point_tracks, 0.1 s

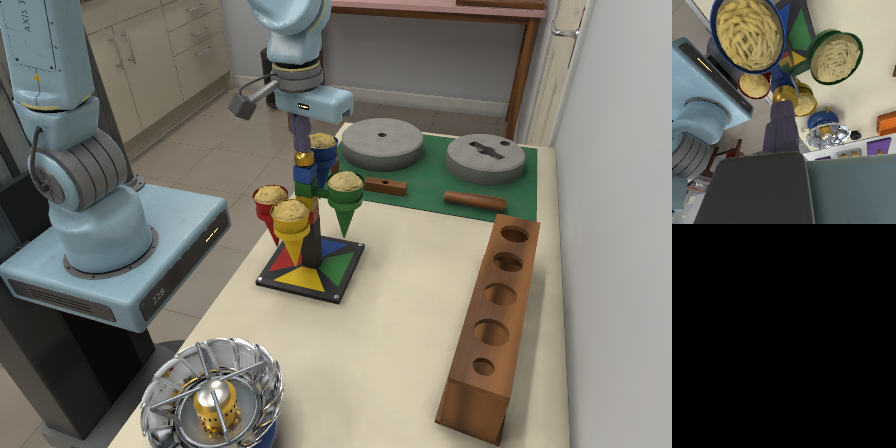R -49 -119 694, 3 80 60, 83 32 -46, 0. Base. Camera 568, -3 -79 -61
0: (294.8, 59.4, 0.622)
1: (296.2, 140.1, 0.699)
2: (307.1, 143.4, 0.690)
base: (0.000, 0.000, 0.000)

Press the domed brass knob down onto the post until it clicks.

0: (294.4, 50.1, 0.614)
1: (295.6, 132.7, 0.692)
2: (306.6, 135.9, 0.682)
